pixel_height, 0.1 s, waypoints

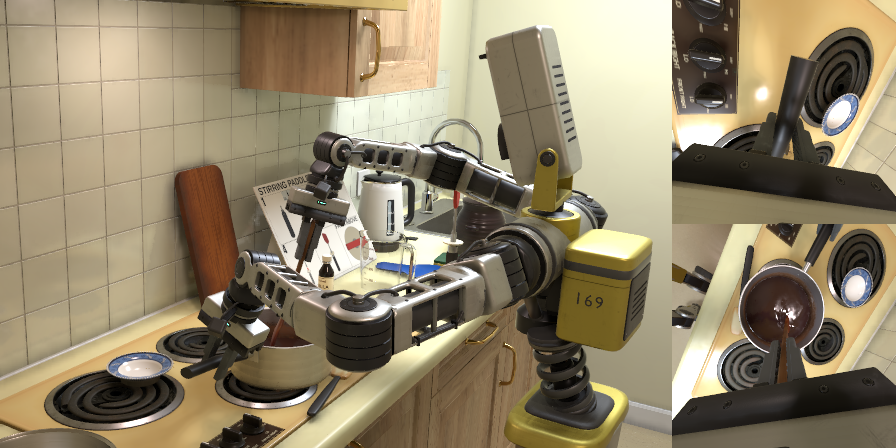R -45 437 1455, -24 96 -14, -95 -26 -19, 9. L -186 581 1246, -37 91 19, -77 -41 49, 23. Base. Camera 673, 1 25 97, 100 -4 0

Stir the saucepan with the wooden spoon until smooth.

R314253235501501496491 L213366093501498500494 B500500500
